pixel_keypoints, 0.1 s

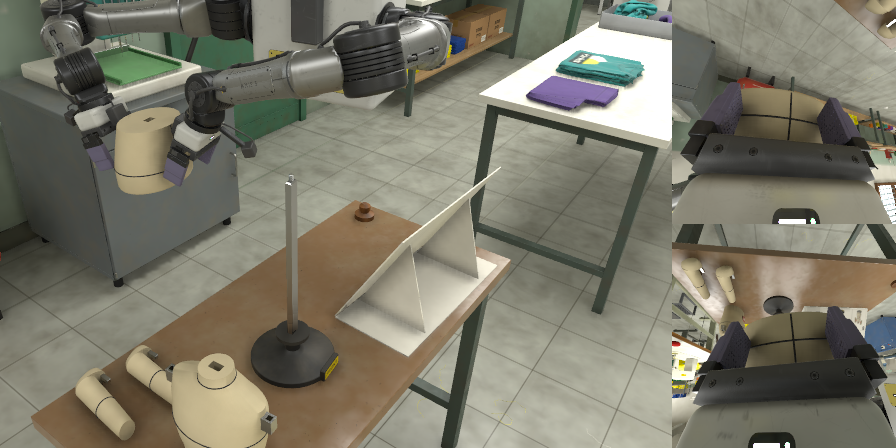R -433 -143 1217, 33 86 38, 34 -49 80, 94. L -290 -116 1183, -39 71 59, -33 49 -81, 94. Base. Camera 877, 3 -85 -53

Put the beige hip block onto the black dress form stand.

R264308491276408491311376492 L371334493339426493369391494 B500500500
